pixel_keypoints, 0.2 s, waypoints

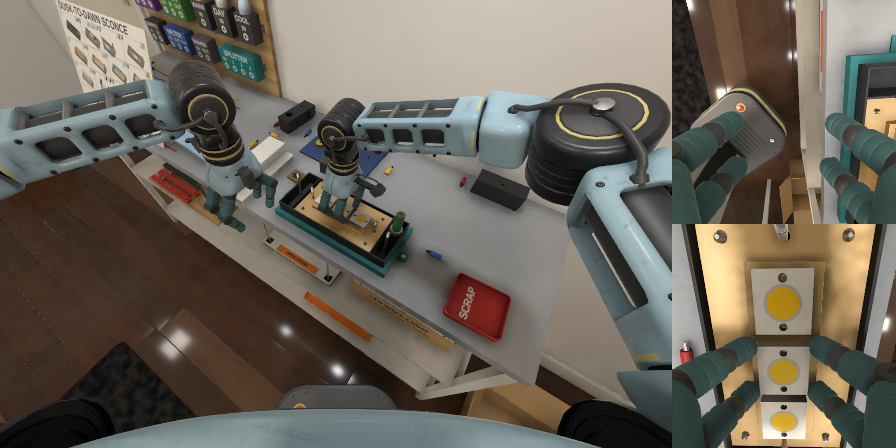R 16 -37 635, 1 55 83, -56 69 -45, 34, tips 19 -26 131, 19 25 131, -19 25 130, -19 -25 131. L -165 -29 523, 0 57 82, 63 -64 44, 55, tips 18 36 131, 19 -36 131, -19 -35 131, -19 35 131. Base. Head 0 55. Camera 1365, 0 -57 -82

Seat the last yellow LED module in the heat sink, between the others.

R511399443518446458501475445t500494500i500507500m500507500r500494499 L391404501428457503396496497t500500500i500499500m500499500r500500500 B500500500
